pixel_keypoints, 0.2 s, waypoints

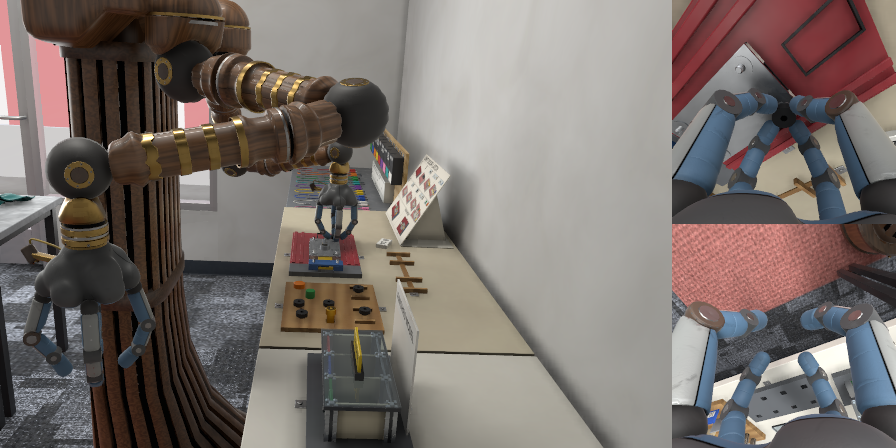R -349 198 821, -5 96 29, 93 -6 37, 60, tips 0 -40 179, 40 0 179, 0 40 179, -40 0 179. L -2 35 1910, -5 95 29, -12 -30 95, 26, tips 0 23 180, 24 0 179, 0 -23 179, -23 0 179. Base. Camera 644, 5 -96 -29

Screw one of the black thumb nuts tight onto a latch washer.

R254587500232707501287695499t500500500i500500501m500500501r500500501 L501463500499512496497515504t500498499i499500500m500501499r501500499 B500500500
